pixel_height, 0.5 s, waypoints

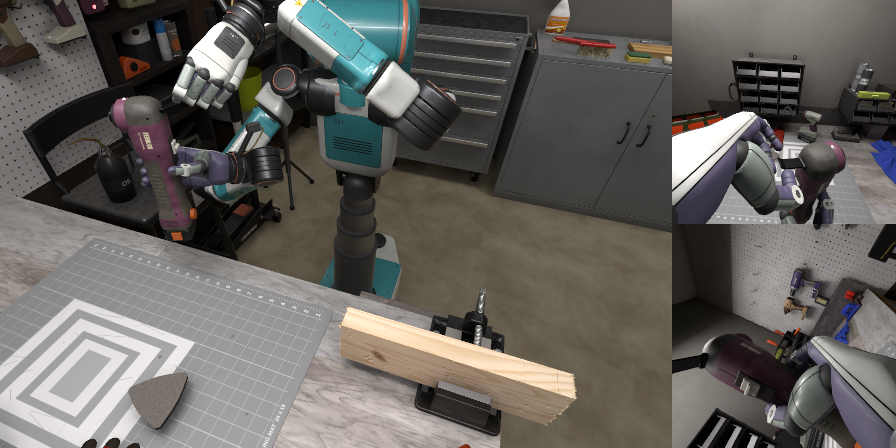R -300 364 580, -29 -34 -89, -95 -1 32, 43, tips 15 18 121, 20 79 123, 3 74 123, -13 74 120, -28 93 103. L -241 248 591, -66 75 -4, -1 4 100, 13, tips 17 -25 104, 18 -70 105, 7 -36 87, -9 -31 78, -18 -32 70. Camera 634, 1 64 76, 100 -1 0

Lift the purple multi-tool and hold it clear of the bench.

R159165273500500500485t505533489i501485499m501485495r500499500l500500500 L194094393500498526501t500501500i500500500m500500500r500500500l501500500
